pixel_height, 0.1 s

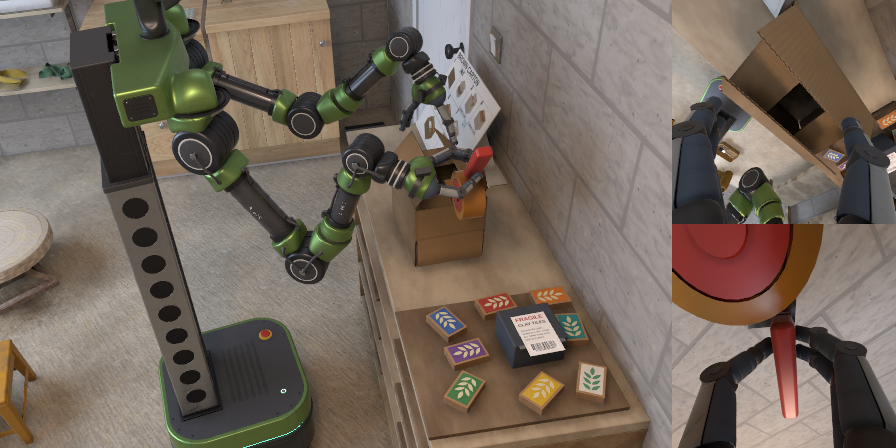R 229 796 1181, 99 0 17, -14 -59 79, 16, tips 0 -17 144, 12 16 146, -12 16 146. L 170 893 1513, 0 100 0, 78 0 -63, 126, tips 0 75 146, 12 -74 147, -12 -74 146. Base. Camera 1193, -5 61 79, 100 8 0

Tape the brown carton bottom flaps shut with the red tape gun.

R478206330524501504485t500519492i500482493m500483493 L428130300t500499500i500500500m500500500 B500500500
